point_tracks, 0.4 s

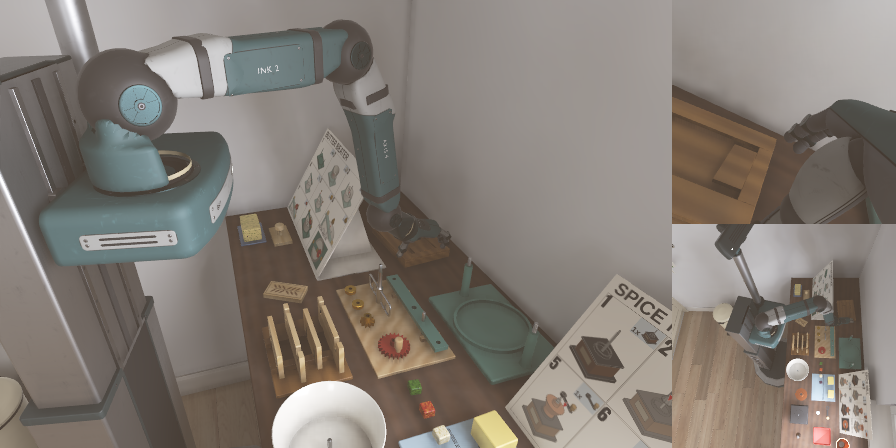R 222 61 1117, 7 60 80, 96 -27 12, 96, tips 15 -12 123, 21 106 124, 4 103 125. Base. Camera 1456, -2 -87 -50
0: (424.7, 218.5, 1.021)
1: (399.2, 252.5, 1.109)
2: (440.6, 240.3, 1.124)
3: (0.015, -0.012, 0.123)
4: (0.021, 0.106, 0.124)
5: (0.004, 0.103, 0.125)
base: (0.000, 0.000, 0.000)

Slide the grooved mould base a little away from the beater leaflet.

0: (424.6, 218.8, 1.020)
1: (403.6, 251.3, 1.111)
2: (436.4, 241.5, 1.122)
4: (0.016, 0.106, 0.124)
5: (0.006, 0.044, 0.078)
